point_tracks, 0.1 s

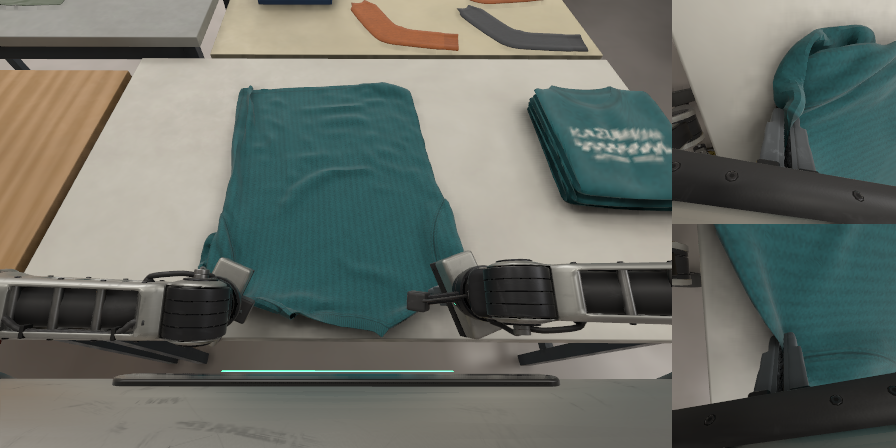R 177 123 525, -8 24 97, -34 -92 20, 2. L -180 122 524, -16 14 98, 41 -89 20, 3. Base. Head 0 60. Camera 1338, 0 -50 -87
0: (472.9, 292.4, 0.408)
1: (439.3, 299.8, 0.522)
2: (434.0, 287.3, 0.527)
10: (215.7, 300.4, 0.407)
11: (234.8, 286.8, 0.527)
12: (228.5, 299.2, 0.522)
base: (0.000, 0.000, 0.000)
head: (0.001, 1.047)

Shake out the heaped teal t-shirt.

0: (471.5, 295.4, 0.407)
1: (441.0, 307.4, 0.517)
2: (435.7, 295.6, 0.523)
10: (212.9, 304.5, 0.405)
11: (234.0, 295.3, 0.524)
12: (227.9, 306.0, 0.519)
